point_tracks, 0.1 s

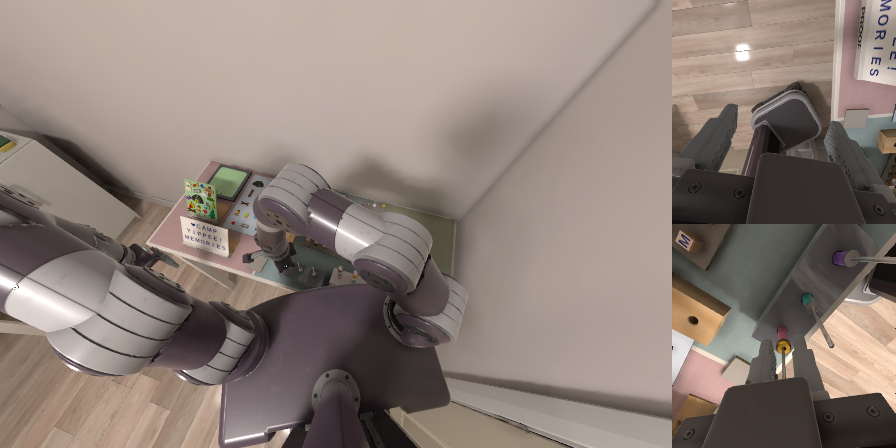R -170 139 796, 0 48 87, 48 77 -42, 21. L -487 148 634, -1 49 87, 56 -72 41, 94. Base. Camera 860, 0 -49 -87
0: (277.7, 250.2, 0.691)
1: (282.8, 258.7, 0.805)
2: (287.5, 268.8, 0.788)
10: (120.7, 262.3, 0.530)
11: (173.3, 261.0, 0.658)
12: (136.6, 295.3, 0.611)
base: (0.000, 0.000, 0.000)

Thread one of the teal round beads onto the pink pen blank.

0: (275.6, 246.2, 0.667)
1: (281.2, 255.5, 0.781)
2: (286.0, 265.9, 0.763)
10: (120.7, 262.3, 0.530)
11: (173.3, 260.9, 0.658)
12: (136.6, 295.3, 0.611)
